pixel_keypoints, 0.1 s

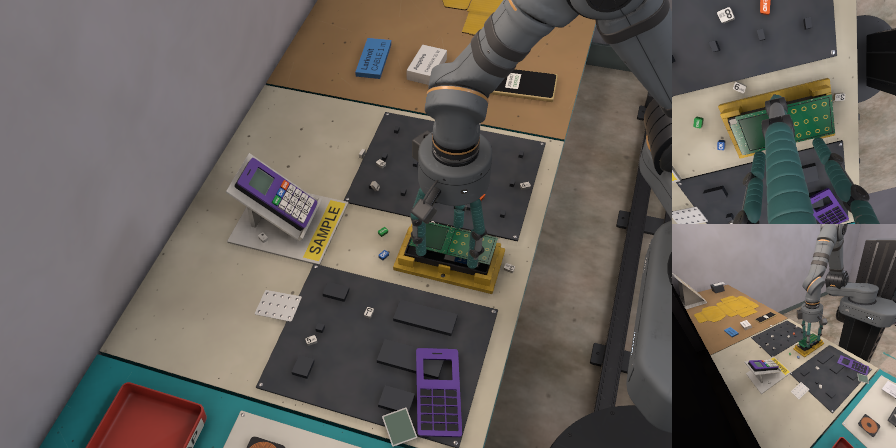R 177 29 1270, 7 65 75, 98 -17 5, 77. Camera 1830, -7 -65 -76

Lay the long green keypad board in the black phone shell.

R616448500583534500641519500
